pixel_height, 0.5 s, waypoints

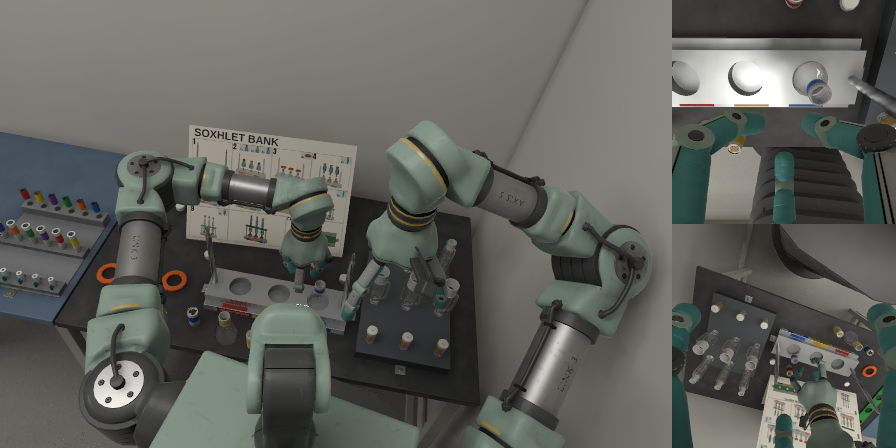R 137 577 409, 0 100 0, -95 0 31, 142, tips 0 -82 147, 71 41 147, -71 41 147. L 13 847 608, 0 100 0, 93 -1 36, 37, tips 0 26 146, 23 -13 146, -23 -13 146. Base. Camera 1008, 8 74 67, 99 -10 0

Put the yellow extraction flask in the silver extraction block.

R386282431500500500500 L246288167500500500501t500500500i500500500m500500500 B500500500
